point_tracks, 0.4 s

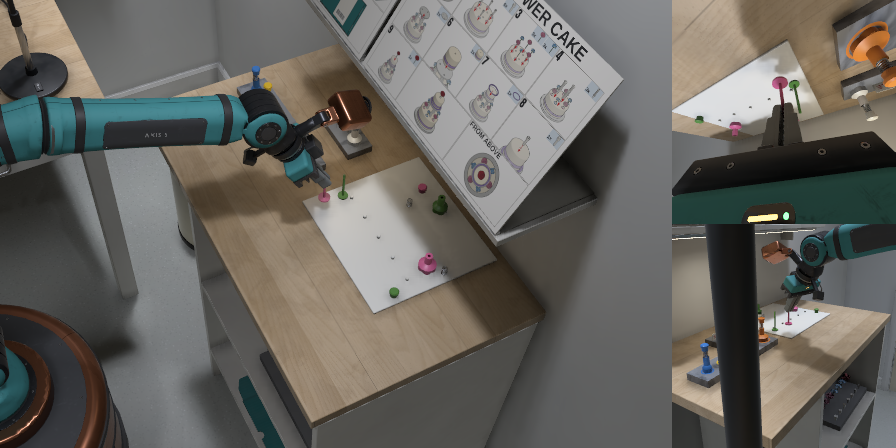R -24 -87 1734, 49 44 75, -20 -78 59, 3. Camera 1415, 4 -61 -79
0: (290.1, 147.3, 1.643)
1: (323.7, 183.0, 1.727)
2: (321.4, 174.0, 1.740)

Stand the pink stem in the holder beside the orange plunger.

0: (253.7, 111.1, 1.670)
1: (287.3, 143.9, 1.761)
2: (284.2, 136.7, 1.772)
